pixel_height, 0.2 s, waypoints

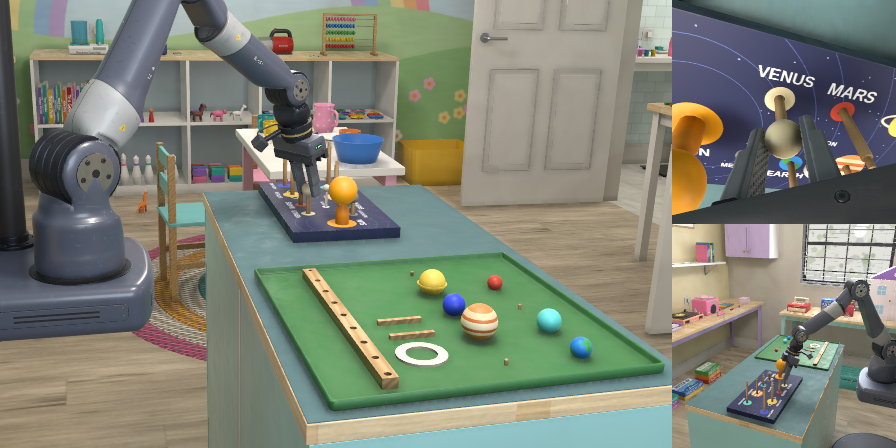R -44 445 1734, 20 96 21, -73 0 68, 28. Base. Camera 523, 1 29 96, 100 -3 0

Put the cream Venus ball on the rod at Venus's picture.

R307187078500500500515 B500500500
